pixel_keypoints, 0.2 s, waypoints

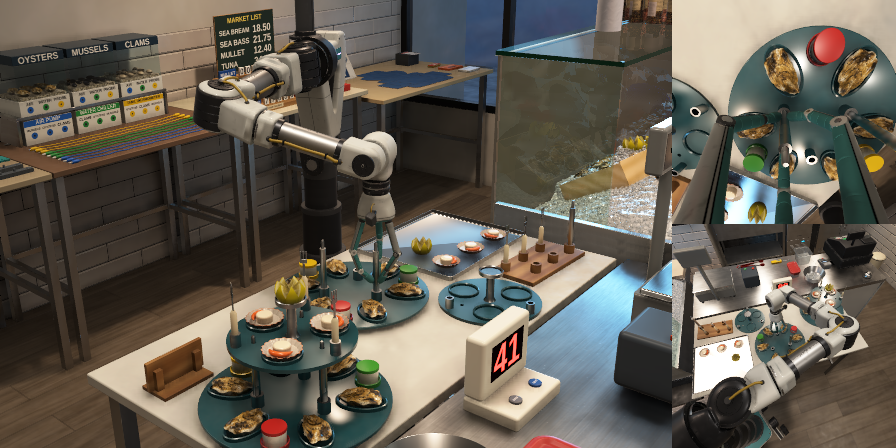R 91 120 1778, 2 93 36, -76 -22 61, 9, tips 0 -10 199, 9 6 199, -10 6 199. Base. Camera 820, -2 -93 -36

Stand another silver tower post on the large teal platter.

R539502499545580498533573500t500499500i501501500m499501500 B500500500
